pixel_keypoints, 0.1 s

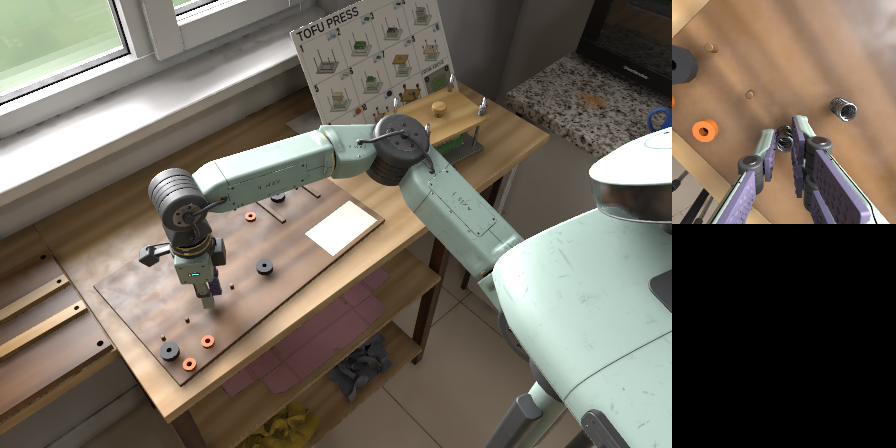R -227 125 975, -1 65 76, -13 -75 64, 14. Base. Camera 864, 1 -65 -76

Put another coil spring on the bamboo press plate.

R360526486373600489373580485 B500500500
